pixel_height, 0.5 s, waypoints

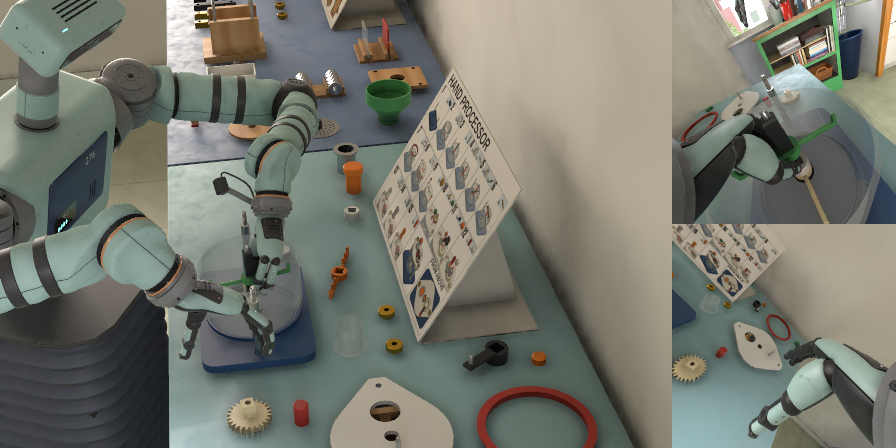R -170 852 1034, 0 100 0, 99 0 12, 81, tips 13 -10 103, 18 89 104, 3 89 105. L -169 1018 1386, -33 94 -12, -35 0 94, 8, tips 13 -27 104, 19 -50 105, 5 -46 103. Base. Camera 1082, -2 55 84, 100 4 0

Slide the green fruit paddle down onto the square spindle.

R225347231t500500500 L252287062500500501503t500502500i500499500m500499500 B500500500
